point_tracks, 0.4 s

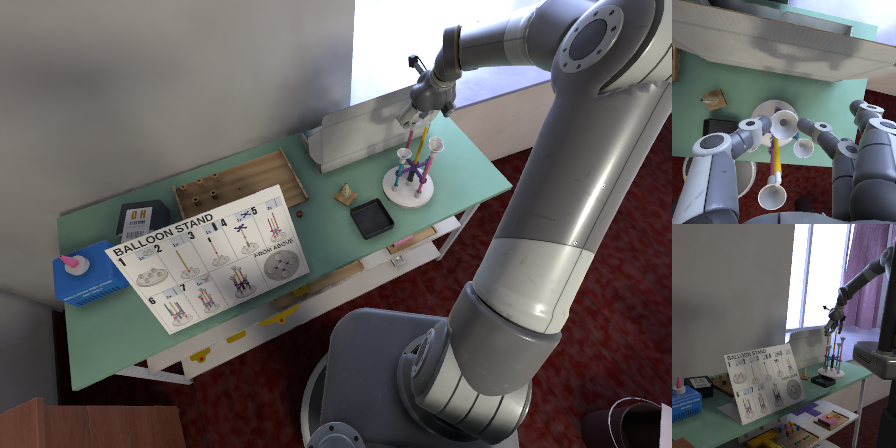R 227 -302 930, -10 19 98, 85 -49 18, 34, tips 0 -29 176, 30 94 176, 0 28 177, -30 95 176. Camera 938, 0 -49 -87
0: (430.9, 92.5, 0.813)
1: (407.0, 121.0, 0.925)
2: (422.4, 112.9, 0.935)
3: (0.000, -0.029, 0.176)
4: (0.030, 0.094, 0.176)
5: (0.000, 0.028, 0.177)
6: (-0.030, 0.095, 0.176)

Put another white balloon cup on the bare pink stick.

0: (431.0, 92.0, 0.812)
1: (407.3, 120.6, 0.924)
2: (422.4, 112.6, 0.933)
3: (0.000, -0.030, 0.176)
5: (0.000, 0.028, 0.178)
6: (-0.030, 0.094, 0.176)
